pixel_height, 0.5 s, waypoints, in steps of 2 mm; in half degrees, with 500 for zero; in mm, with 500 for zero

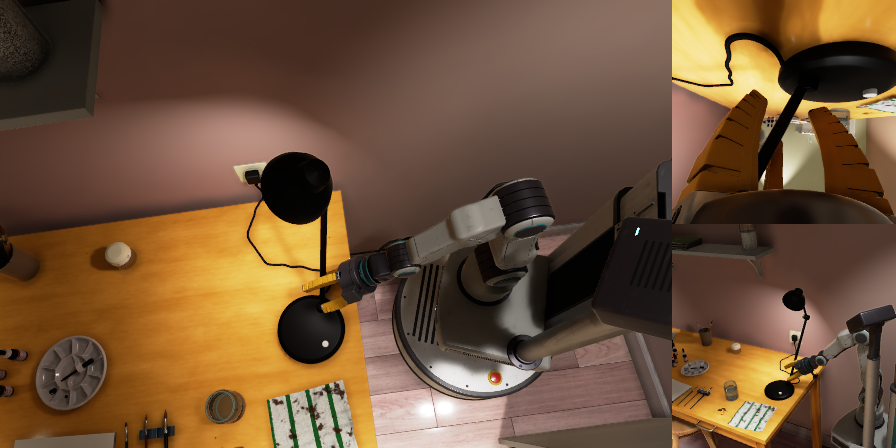R -112 1087 270, -80 58 -14, 39 33 -86, 58. Camera 1910, -6 92 38, 100 6 0

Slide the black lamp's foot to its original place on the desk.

R314292409500500501447
